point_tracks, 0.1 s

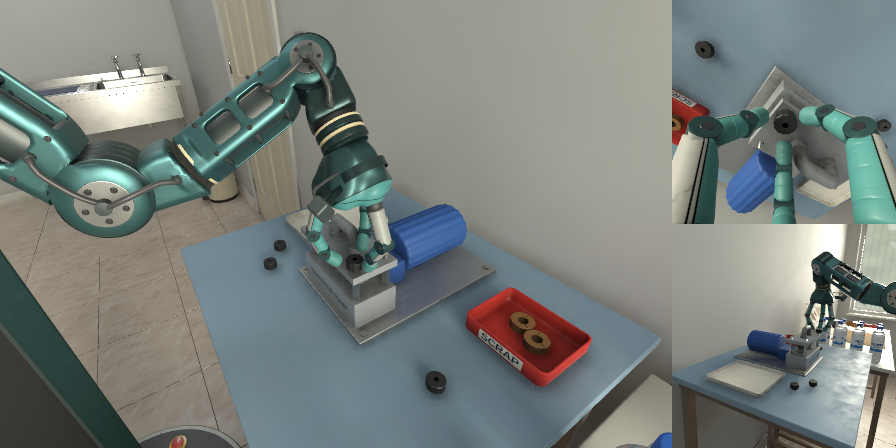R 27 41 481, 7 85 53, -61 -38 70, 36, tips 0 -26 153, 23 14 153, -23 13 152. Base. Camera 435, -6 -85 -52
0: (350.6, 173.3, 0.418)
1: (368.0, 261.6, 0.461)
2: (342.0, 243.8, 0.501)
3: (0.000, -0.026, 0.153)
4: (0.023, 0.014, 0.153)
5: (-0.023, 0.013, 0.152)
base: (0.000, 0.000, 0.000)

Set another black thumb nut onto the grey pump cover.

0: (361.2, 167.8, 0.399)
1: (378.0, 260.3, 0.443)
2: (350.2, 241.9, 0.482)
